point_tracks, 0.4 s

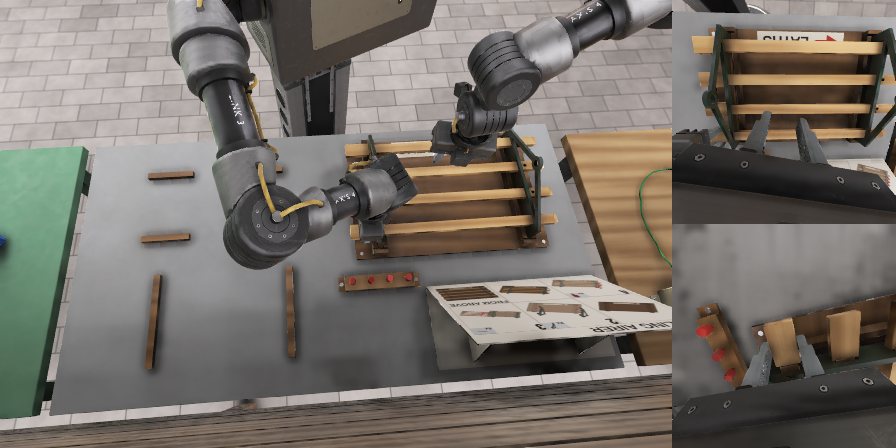R 70 16 907, -2 36 93, -7 -93 35, 35. L 239 -139 801, 1 19 98, 99 14 -3, 36. Base. Camera 920, 2 -36 -93
0: (369.4, 210.3, 0.795)
1: (365.1, 240.4, 0.897)
2: (362.8, 218.9, 0.917)
10: (466.3, 134.1, 0.683)
11: (460.4, 159.7, 0.800)
12: (434.2, 156.0, 0.802)
base: (0.000, 0.000, 0.000)

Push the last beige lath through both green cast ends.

0: (372.6, 209.7, 0.795)
1: (368.1, 238.1, 0.899)
2: (366.1, 220.4, 0.915)
10: (466.1, 134.2, 0.683)
11: (460.2, 159.8, 0.800)
12: (434.0, 156.1, 0.802)
